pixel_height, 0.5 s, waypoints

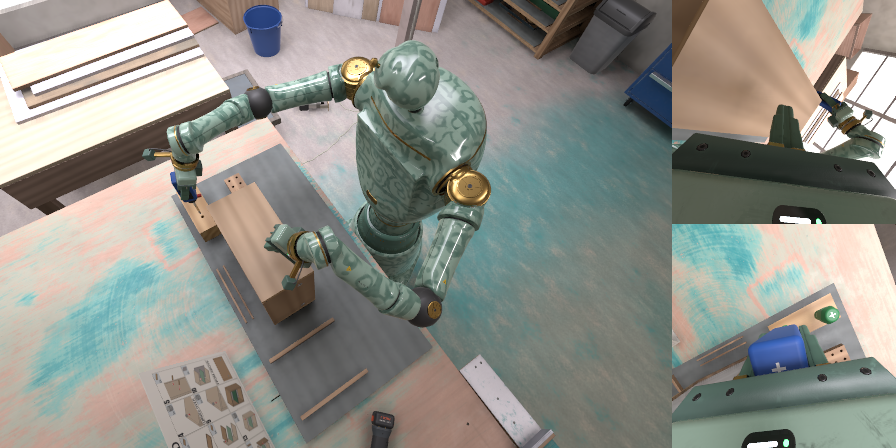R -412 925 569, -32 94 -11, -32 0 95, 42. L -132 840 358, -63 71 31, -64 -70 31, 0. Base. Camera 1183, 3 89 45, 100 -4 0

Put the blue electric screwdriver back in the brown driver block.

R186194224500499500490 L269245343500500500501 B500500500
